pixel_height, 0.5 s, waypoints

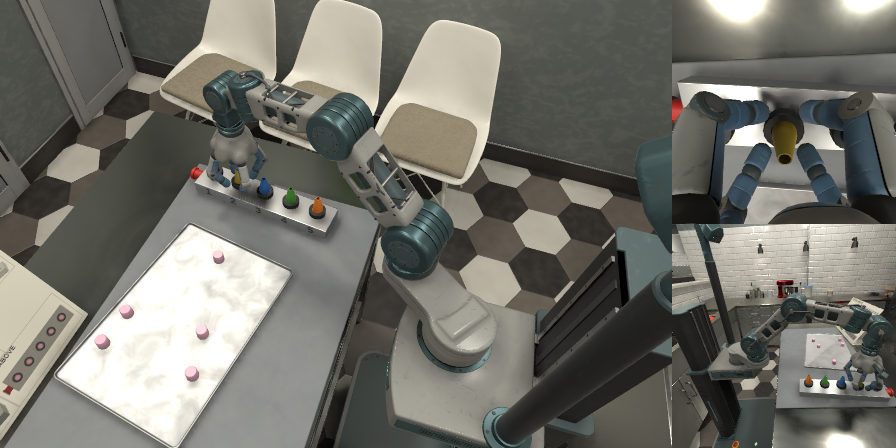R -194 915 834, 0 100 0, 43 0 -91, 47, tips 0 -33 157, 33 0 157, 0 33 158, -33 0 158. Base. Camera 993, 4 79 61, 100 -5 0

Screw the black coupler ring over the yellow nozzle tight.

R238177076500528500489t500504499i491500500m500496499r504500499 B500500500
